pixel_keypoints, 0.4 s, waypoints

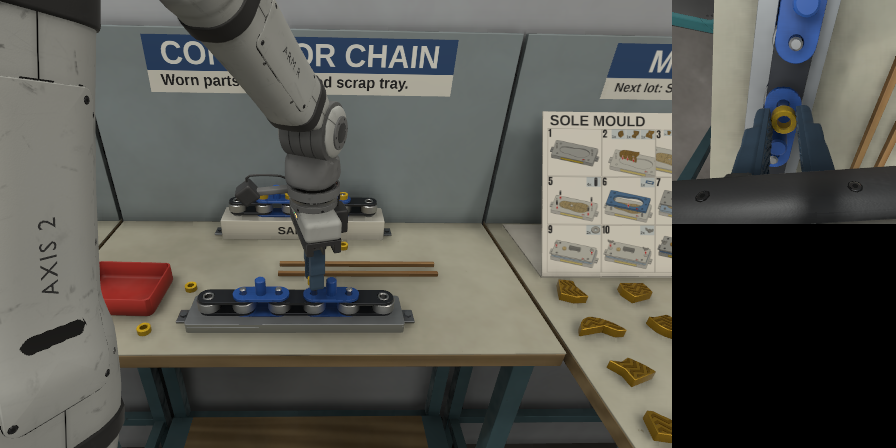R -32 77 619, -2 87 50, -28 -48 83, 18. Camera 457, 2 -87 -50

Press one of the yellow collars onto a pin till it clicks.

R477487516480596527476584503
